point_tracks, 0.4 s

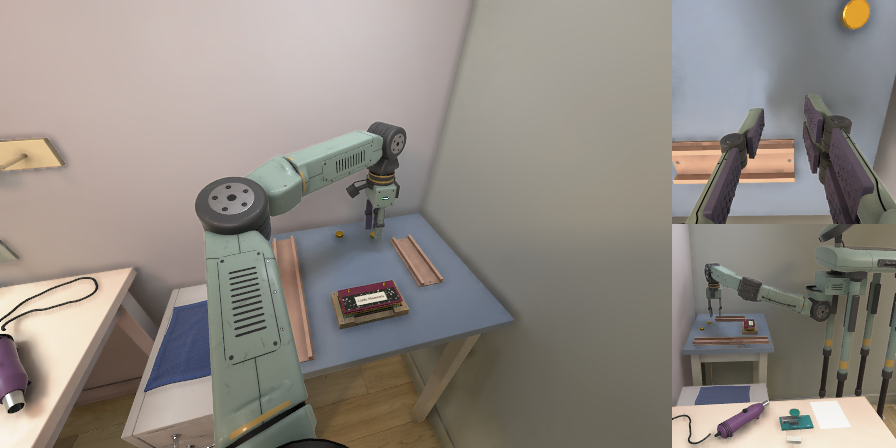R 110 11 696, 0 81 59, -19 -58 79, 36. Base. Camera 499, 0 -80 -60
0: (378.7, 189.1, 0.625)
1: (377.6, 233.1, 0.673)
2: (371.2, 221.2, 0.718)
base: (0.000, 0.000, 0.000)

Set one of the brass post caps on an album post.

0: (376.7, 182.4, 0.654)
1: (376.1, 224.9, 0.704)
2: (369.4, 213.9, 0.747)
